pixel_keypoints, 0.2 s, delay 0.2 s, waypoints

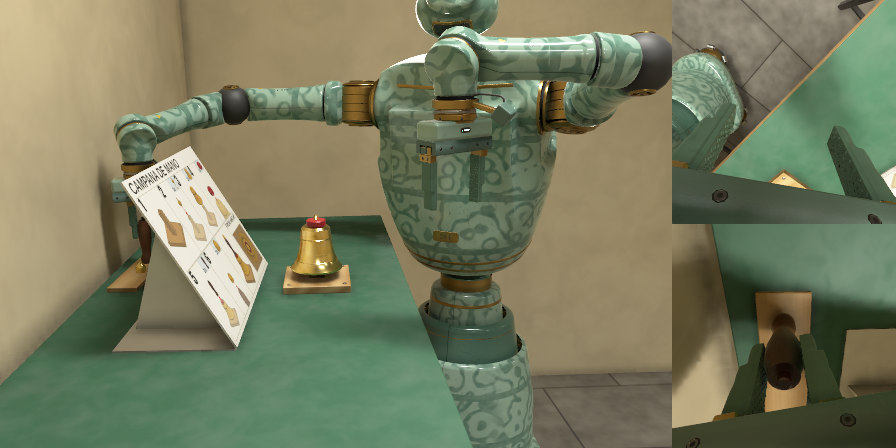R -417 18 1352, 2 97 25, 98 -7 18, 28. L 183 -41 963, 3 97 25, -86 15 -49, 80. Base. Camera 417, -2 -97 -24

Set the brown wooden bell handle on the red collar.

R303409495299492495318489494 L618344500590466500640453500 B500500500
